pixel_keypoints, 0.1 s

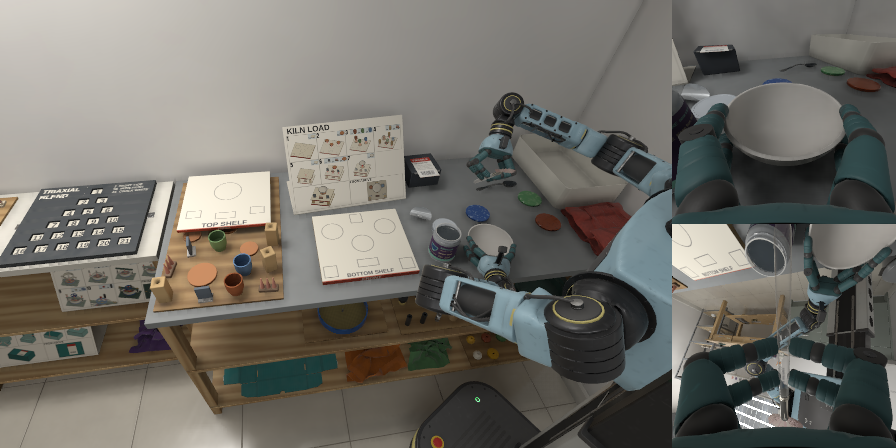R 419 -114 1029, -28 96 -3, 96 28 0, 5, tips 19 -10 108, 19 10 108, -19 10 108, -19 -10 108. L 479 75 1152, 22 -53 82, 97 18 -15, 112, tips 19 66 131, 19 -66 131, -19 -67 131, -19 67 131. Base. Camera 918, 2 -70 -72

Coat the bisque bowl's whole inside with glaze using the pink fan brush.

R658381511643437499649440494t500506496i500492495m500492494r500510492 L656571501673541501630530501t499499500i500501501m500501500r500499500
